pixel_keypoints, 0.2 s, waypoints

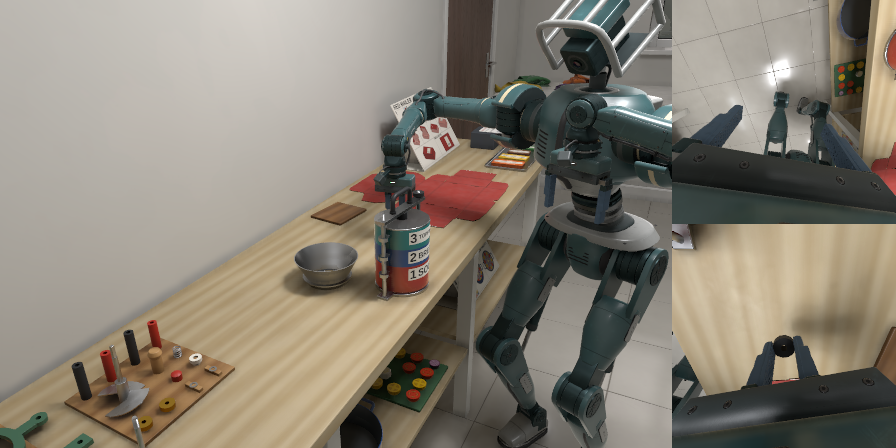R 178 -31 1637, 5 92 39, -92 -11 38, 27. L 505 -32 1163, 5 91 40, -55 -31 77, 110. Base. Camera 1526, -5 -91 -40

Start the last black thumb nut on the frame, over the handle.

R553417464559476469547477462 L742395500 B500500500
